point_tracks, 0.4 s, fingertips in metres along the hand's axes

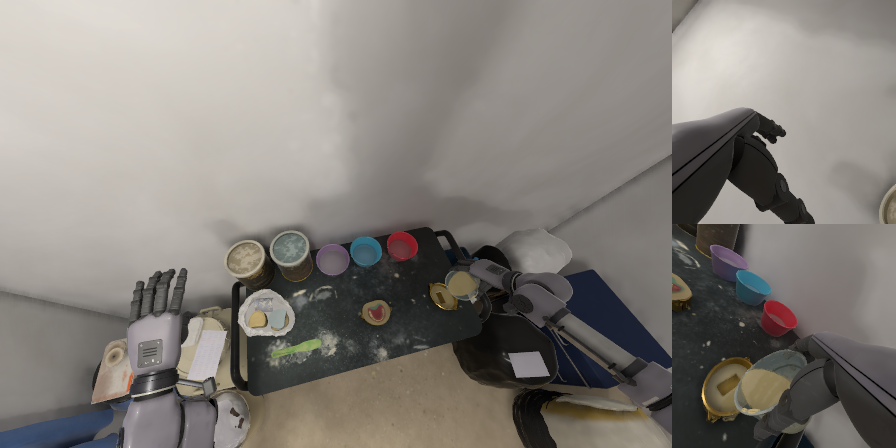R 443 198 753, -1 54 84, -55 -71 44, 88, tips 20 1 127, 26 107 122, 5 102 127, -15 93 123, -37 91 108. L -329 154 478, -30 -44 85, -11 90 43, 96, tips 15 12 123, 26 -105 124, 5 -106 125, -16 -106 122, -40 -102 103. Base. Head -10 58. Camera 852, 0 -53 -85
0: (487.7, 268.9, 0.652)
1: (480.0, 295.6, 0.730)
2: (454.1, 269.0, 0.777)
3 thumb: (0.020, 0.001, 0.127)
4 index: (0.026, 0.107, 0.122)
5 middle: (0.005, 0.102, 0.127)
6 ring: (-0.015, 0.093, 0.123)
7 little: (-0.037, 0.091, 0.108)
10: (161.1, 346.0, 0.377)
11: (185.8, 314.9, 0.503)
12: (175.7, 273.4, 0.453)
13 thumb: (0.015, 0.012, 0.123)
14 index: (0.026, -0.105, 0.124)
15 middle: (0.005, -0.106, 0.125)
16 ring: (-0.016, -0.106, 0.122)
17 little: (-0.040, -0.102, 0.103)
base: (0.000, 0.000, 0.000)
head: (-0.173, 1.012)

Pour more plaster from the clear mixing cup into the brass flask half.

0: (487.1, 269.1, 0.651)
1: (478.3, 293.8, 0.731)
2: (455.6, 270.8, 0.773)
3 thumb: (0.020, 0.016, 0.129)
4 index: (0.025, 0.101, 0.124)
5 middle: (0.005, 0.096, 0.127)
6 ring: (-0.014, 0.087, 0.123)
7 little: (-0.037, 0.092, 0.108)
10: (161.1, 345.9, 0.377)
11: (185.8, 314.8, 0.503)
12: (175.7, 273.4, 0.453)
head: (-0.171, 1.013)
